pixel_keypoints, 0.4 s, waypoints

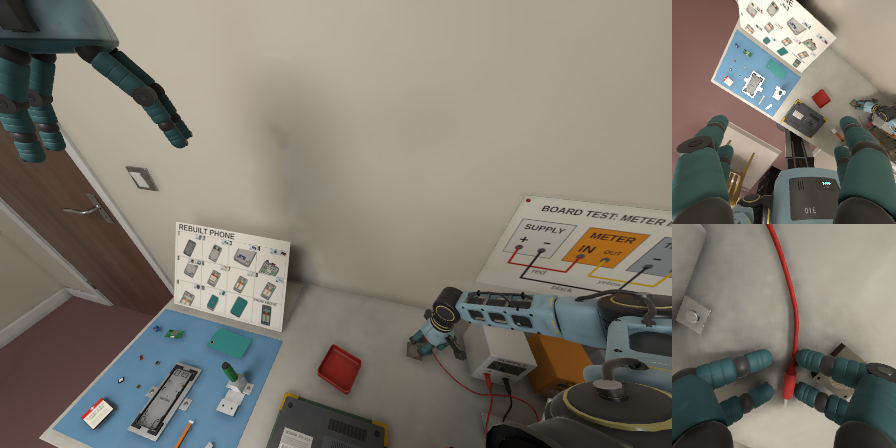R 292 382 699, 1 81 59, -94 21 -28, 19, tips 19 -17 109, 19 18 109, -19 17 109, -19 -18 109. L -256 -100 259, 0 79 61, 94 -20 27, 112, tips 19 66 131, 19 -66 131, -19 -66 131, -19 66 131. Base. Camera 1543, 0 -79 -61

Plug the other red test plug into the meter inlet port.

R606652494601678499588686496t500500500i500500500m500501500r500500500 L194151501 B500500500
